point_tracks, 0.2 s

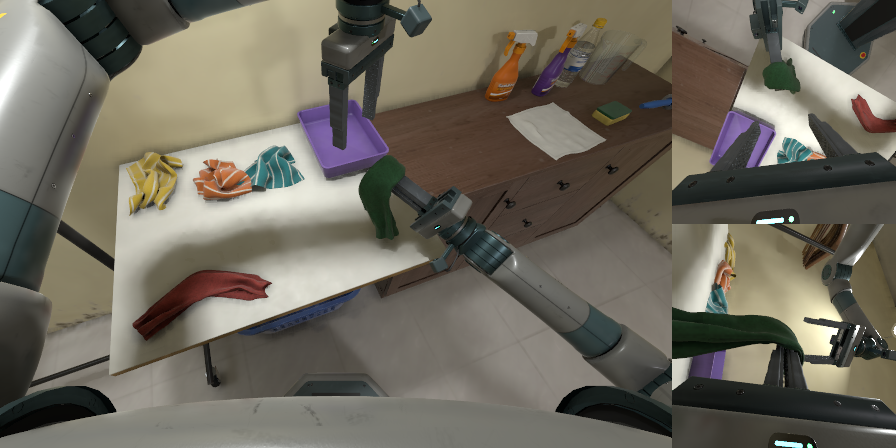R 91 -104 588, -79 -62 4, 22 -34 -92, 4. L 35 -180 544, 0 56 83, -56 69 -46, 89. Base. Head 0 56. Camera 1444, 0 -56 -83
0: (429.2, 207.6, 0.584)
1: (378.9, 173.4, 0.599)
2: (383.2, 167.4, 0.577)
10: (357.9, 58.5, 0.444)
11: (337.1, 141.7, 0.519)
12: (369.0, 109.7, 0.569)
base: (0.000, 0.000, 0.000)
head: (0.000, 0.977)

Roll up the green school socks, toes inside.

0: (429.0, 207.2, 0.584)
1: (378.7, 172.8, 0.595)
2: (383.5, 166.6, 0.578)
10: (357.4, 56.5, 0.442)
11: (336.7, 140.3, 0.517)
12: (368.7, 108.3, 0.567)
head: (0.001, 0.977)
